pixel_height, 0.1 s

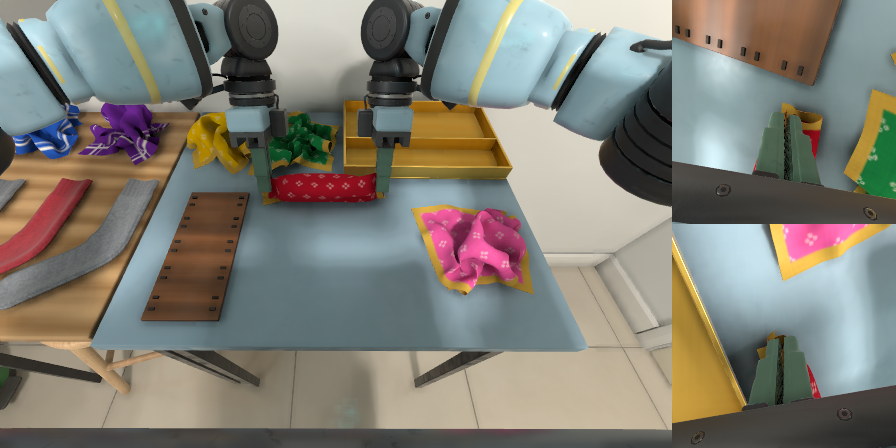R 76 339 325, -1 90 -43, -1 -43 -90, 3. L -116 336 323, 1 91 -41, 0 41 91, 3. Base. Head 0 54. Camera 371, 0 81 58, 100 0 0

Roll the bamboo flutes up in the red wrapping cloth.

R380179031500500500498 L265179033499501500502
